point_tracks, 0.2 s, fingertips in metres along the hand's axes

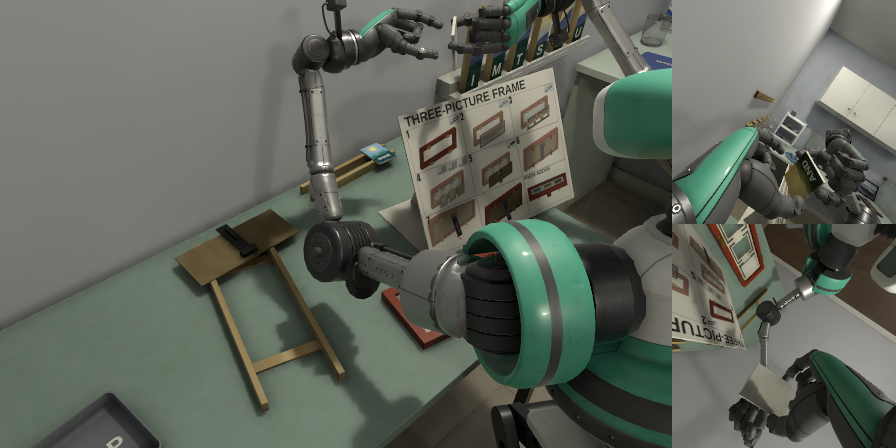R 207 -322 951, -95 -1 30, -19 80 -57, 33, tips 15 14 124, 15 77 125, 6 46 63, -10 43 56, -22 42 51. L 169 -324 976, 97 24 0, -20 81 -55, 43, tips 15 -7 125, 15 -86 125, 7 -43 74, -10 -40 64, -22 -39 59. Base. Camera 743, 0 -76 -64
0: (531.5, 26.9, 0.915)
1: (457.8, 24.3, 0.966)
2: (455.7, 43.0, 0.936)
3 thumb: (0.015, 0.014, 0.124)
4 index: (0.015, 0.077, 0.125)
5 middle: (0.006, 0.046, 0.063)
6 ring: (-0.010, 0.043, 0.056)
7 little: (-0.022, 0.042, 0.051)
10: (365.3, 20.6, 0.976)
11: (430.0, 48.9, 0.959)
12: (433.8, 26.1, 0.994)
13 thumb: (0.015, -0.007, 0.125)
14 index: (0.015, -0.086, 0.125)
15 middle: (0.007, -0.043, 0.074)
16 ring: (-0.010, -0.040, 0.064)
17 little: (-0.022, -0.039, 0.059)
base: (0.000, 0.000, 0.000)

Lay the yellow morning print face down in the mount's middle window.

0: (533.8, 47.7, 0.900)
1: (461.0, 52.6, 0.963)
2: (458.0, 65.1, 0.941)
3 thumb: (0.015, 0.026, 0.123)
4 index: (0.016, 0.065, 0.123)
7 little: (-0.021, 0.042, 0.051)
10: (357.1, 20.2, 0.983)
11: (416.4, 58.0, 0.978)
12: (422.9, 34.9, 1.010)
16 ring: (-0.010, -0.040, 0.065)
17 little: (-0.021, -0.039, 0.060)
